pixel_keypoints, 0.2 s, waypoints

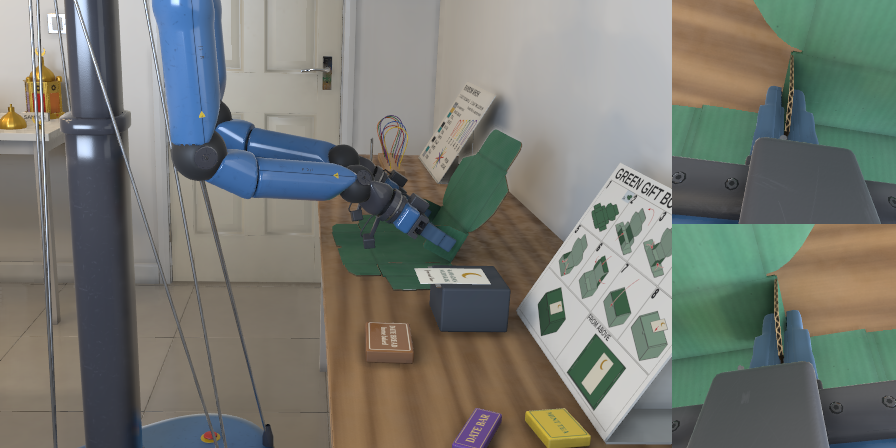R 223 36 1601, 83 51 23, 10 27 -96, 6. L 200 -25 1822, 83 51 23, 10 27 -96, 6. Base. Camera 1304, 2 -96 -27

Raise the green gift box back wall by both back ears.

R563479500608525499610529502 L544440501587484503585482499 B500500500
